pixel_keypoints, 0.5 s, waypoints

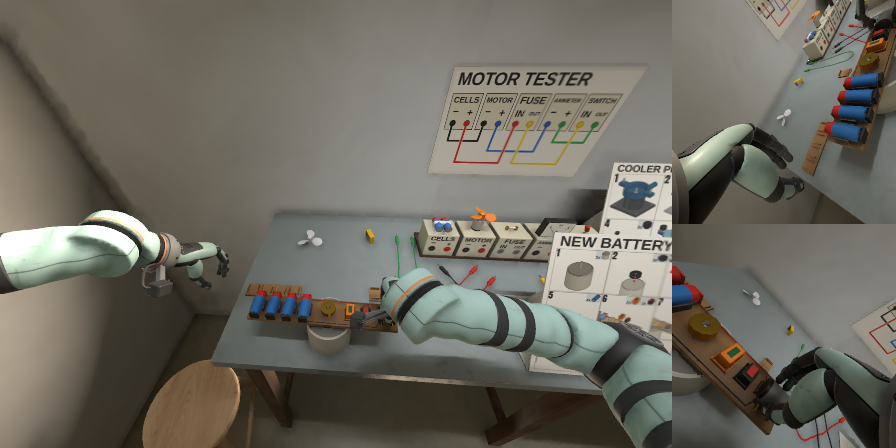R 103 175 491, 0 77 63, 10 -63 77, 28, tips 15 20 104, 18 60 106, 3 60 105. L -252 112 504, 1 77 64, -49 56 -67, 22, tips 13 -22 104, 17 -56 106, 4 -56 105. Base. Camera 1396, -1 -77 -64

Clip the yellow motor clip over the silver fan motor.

R563525516555613491552568533t499486500i500513500m500513500 L357515500370591496388567504t500500500i500500500m500500500 B500500500
